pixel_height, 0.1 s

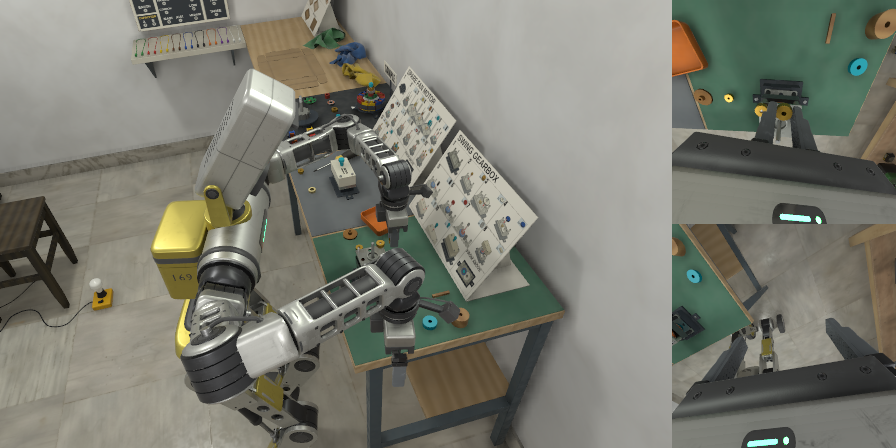R 69 763 497, 0 100 0, 0 0 -100, 110. L 106 886 915, 0 100 0, 9 0 -100, 21. Base. Camera 1055, -3 67 74, 100 5 0

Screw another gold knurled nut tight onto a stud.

L390239182500471500480 B500500500
